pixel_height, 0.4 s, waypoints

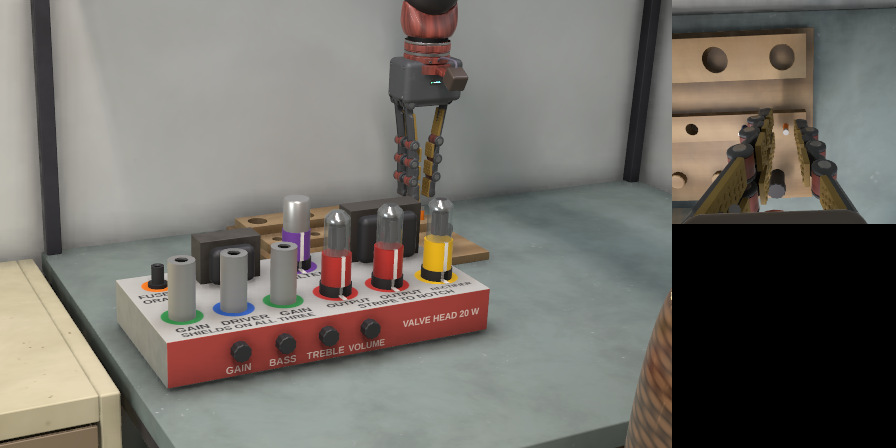R 132 430 1485, 0 100 0, 89 0 46, 20. Base. Camera 505, 1 32 95, 100 -3 0

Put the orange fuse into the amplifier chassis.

R420195058 B500500500
